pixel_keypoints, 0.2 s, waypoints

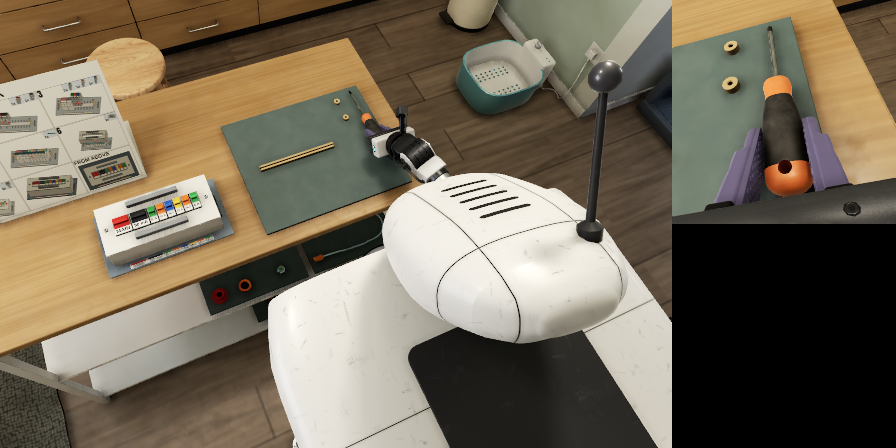R 107 -252 1350, -38 -41 83, 91 -34 24, 31. Base. Camera 1118, 8 -44 -89

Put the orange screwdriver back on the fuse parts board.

R559378499525367497551355502 B500500500
